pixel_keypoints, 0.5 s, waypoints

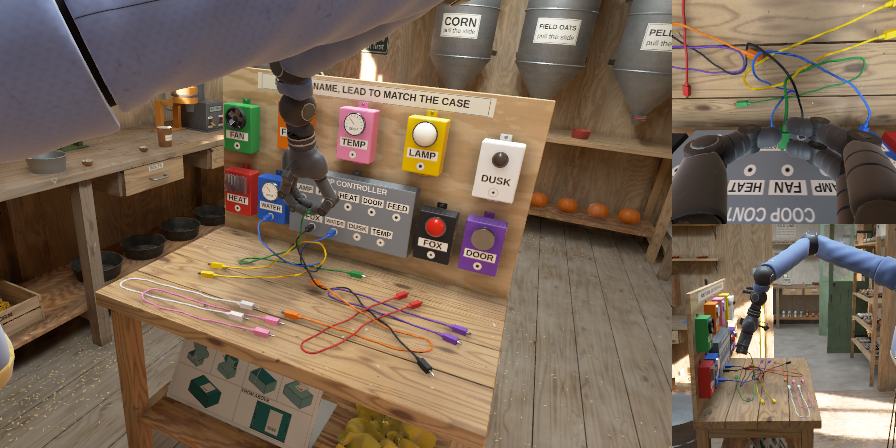R -60 -30 1079, 7 79 60, -87 -24 42, 4, tips 0 -14 159, 15 11 159, -15 14 161. Base. Camera 542, 8 -93 -37

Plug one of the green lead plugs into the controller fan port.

R475413529481476531475474526t500517489i500489494m500483491 B500500500
